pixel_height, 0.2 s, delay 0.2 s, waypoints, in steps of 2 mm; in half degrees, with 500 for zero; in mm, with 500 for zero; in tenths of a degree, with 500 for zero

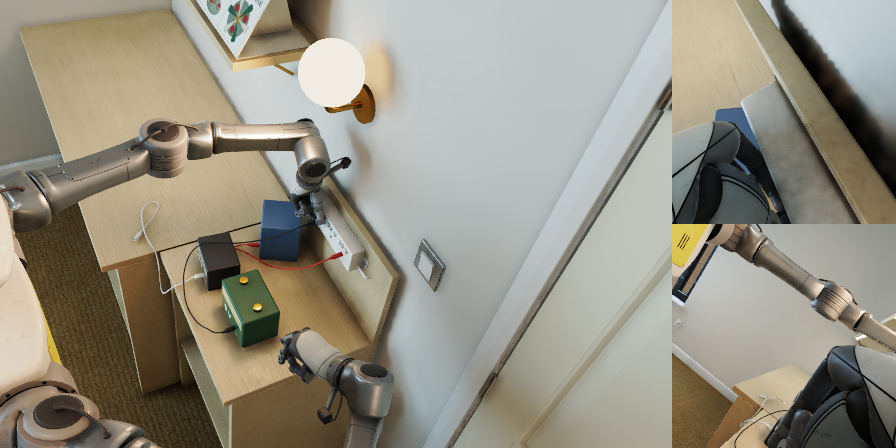R 38 1137 671, -40 87 30, -59 -49 64, 0, tips 22 48 87, 19 51 134, 6 47 80, -11 43 71. L 100 1180 1105, 33 86 -38, 45 -50 -74, 0, tips 18 -41 122, 20 -61 122, 7 -48 68, -11 -46 60. Base. Camera 2153, 9 73 68, 99 -13 0

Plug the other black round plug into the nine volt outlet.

R283359508t500500500i500500500m500500500r500500500 L314223486501500500500t502479490i504520487m500501501r500501501 B500500500
